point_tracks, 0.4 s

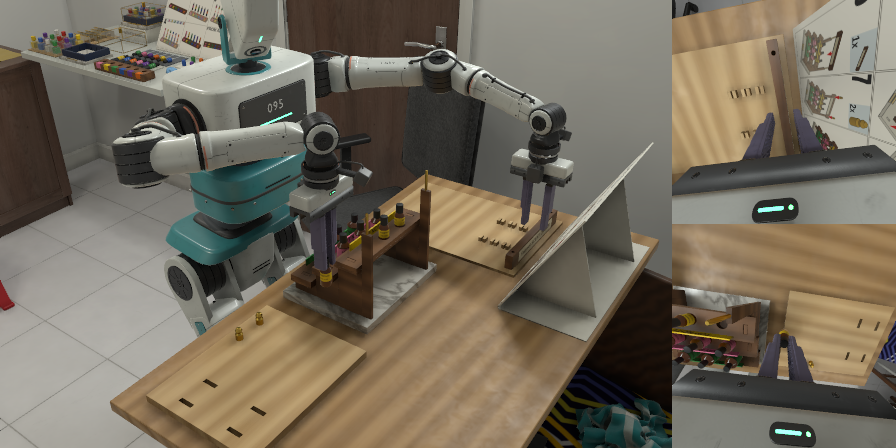R -21 68 1334, 3 86 50, -60 42 -68, 14. L 470 -6 1665, 3 86 51, 79 29 -54, 36. Base. Camera 922, -3 -86 -51
0: (321.5, 203.5, 1.274)
1: (329.5, 255.0, 1.346)
2: (318.4, 263.2, 1.323)
10: (539.4, 175.0, 1.604)
11: (544.7, 223.7, 1.650)
12: (522.5, 217.0, 1.680)
base: (0.000, 0.000, 0.000)

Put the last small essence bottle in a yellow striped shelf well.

0: (349.5, 172.2, 1.314)
1: (354.0, 225.3, 1.381)
2: (347.9, 229.7, 1.367)
10: (539.4, 174.9, 1.604)
11: (544.7, 223.7, 1.650)
12: (522.4, 216.9, 1.680)
